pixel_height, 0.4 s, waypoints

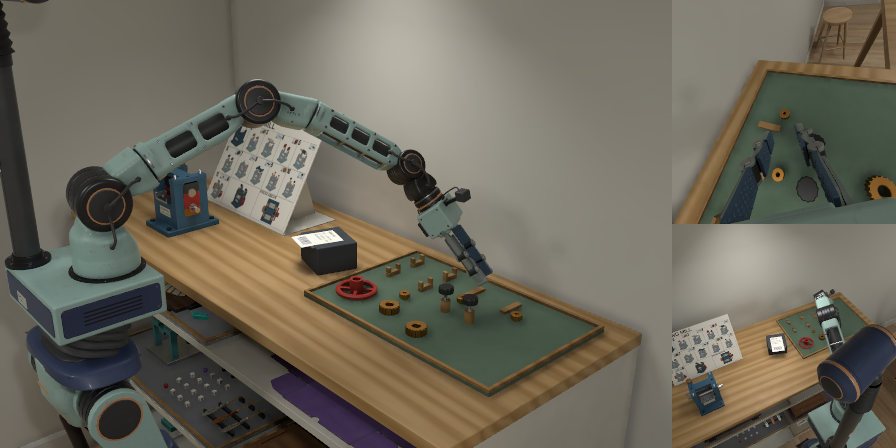R 310 720 1570, 58 78 -22, -36 1 -93, 39. Base. Camera 830, 0 36 93, 100 1 0

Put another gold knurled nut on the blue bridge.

R487273108498497498500 B500500500
